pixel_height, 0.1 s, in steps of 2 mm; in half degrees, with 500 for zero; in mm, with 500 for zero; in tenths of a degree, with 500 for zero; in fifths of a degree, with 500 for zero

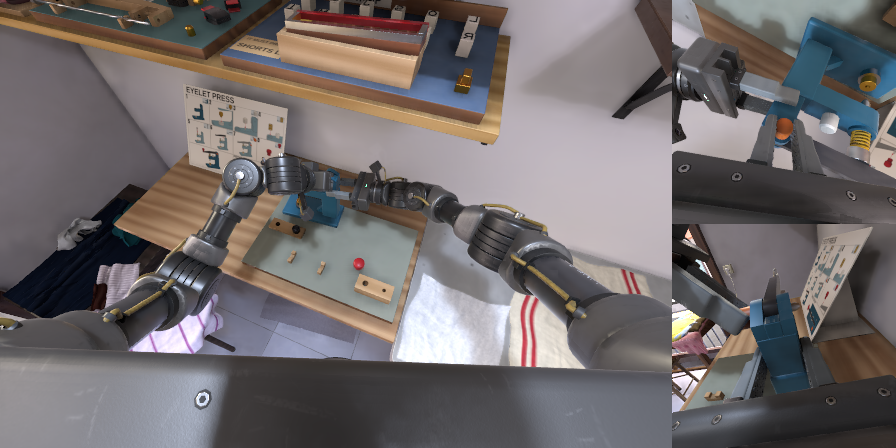R -9 621 536, -94 17 29, 30 0 95, 39. L -31 572 507, 38 74 56, -92 26 29, 18. Base. Head 2 57. Camera 1600, 0 84 54, 100 0 0

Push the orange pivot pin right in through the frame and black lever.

R332186489500500500507 L324183514500500500514 B500500500 E501500
